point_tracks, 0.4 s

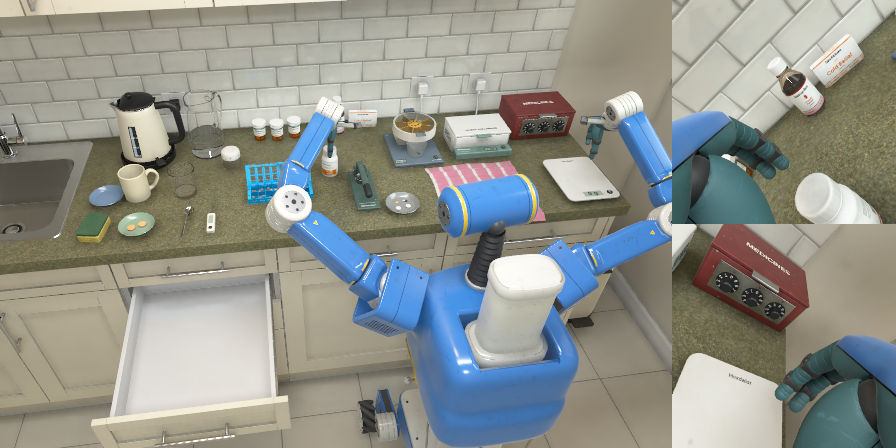R 774 -231 1633, 0 75 67, 28 -64 72, 60, tips 15 9 125, 22 84 126, 4 84 125. L -25 -252 1688, -2 67 75, 14 74 -66, 79, tips 15 -1 124, 21 -93 126, 4 -96 125. Base. Camera 1364, 0 -75 -67
0: (603.7, 111.9, 1.553)
1: (591.3, 154.1, 1.605)
2: (589.6, 139.9, 1.662)
3: (0.015, 0.009, 0.125)
4: (0.022, 0.084, 0.126)
5: (0.004, 0.084, 0.125)
10: (327.3, 111.1, 1.599)
11: (329.1, 152.9, 1.656)
12: (325.0, 132.6, 1.721)
13: (0.015, -0.001, 0.124)
14: (0.021, -0.093, 0.126)
15: (0.004, -0.096, 0.125)
base: (0.000, 0.000, 0.000)

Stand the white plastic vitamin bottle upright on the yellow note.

0: (603.7, 112.0, 1.555)
1: (591.3, 154.2, 1.605)
2: (589.5, 139.9, 1.663)
4: (0.021, 0.084, 0.126)
5: (0.004, 0.085, 0.125)
10: (329.3, 119.0, 1.657)
11: (331.5, 160.1, 1.702)
12: (327.4, 143.3, 1.773)
14: (0.022, -0.092, 0.126)
15: (0.004, -0.093, 0.125)
